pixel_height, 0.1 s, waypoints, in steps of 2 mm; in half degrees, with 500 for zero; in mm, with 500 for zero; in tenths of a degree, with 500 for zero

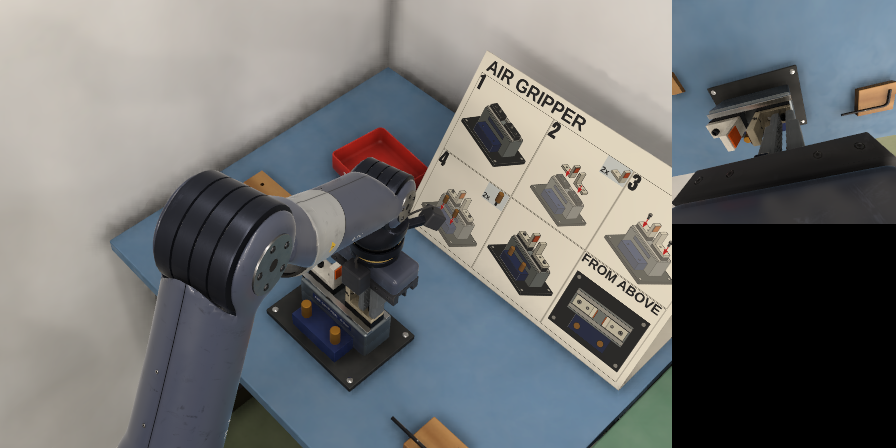R 54 1011 695, -1 100 -1, 71 0 -70, 9. Base. Camera 1915, 0 77 64, 100 -1 0

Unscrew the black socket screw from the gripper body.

R371303451500523499510 B500500500
